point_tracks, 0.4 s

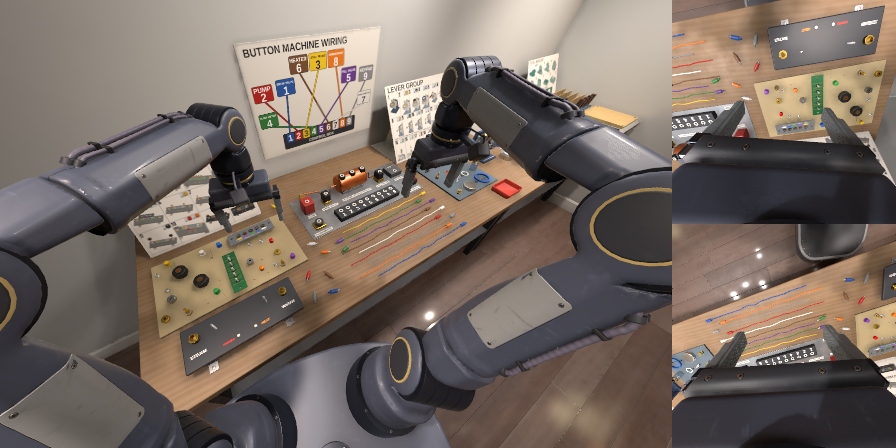R 222 -91 542, 0 66 75, -95 23 -20, 110. L -193 -8 531, 0 66 75, -95 23 -20, 110. Base. Camera 704, 0 -66 -76
0: (445.3, 138.8, 0.451)
1: (449.6, 180.4, 0.555)
2: (402.9, 191.0, 0.528)
10: (237.1, 178.6, 0.440)
11: (224.9, 225.9, 0.518)
12: (281.2, 213.3, 0.544)
base: (0.000, 0.000, 0.000)

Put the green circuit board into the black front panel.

0: (445.3, 138.9, 0.450)
1: (449.6, 180.3, 0.554)
2: (402.9, 191.1, 0.528)
10: (229.9, 194.6, 0.476)
11: (228.0, 235.4, 0.555)
12: (264.6, 225.5, 0.577)
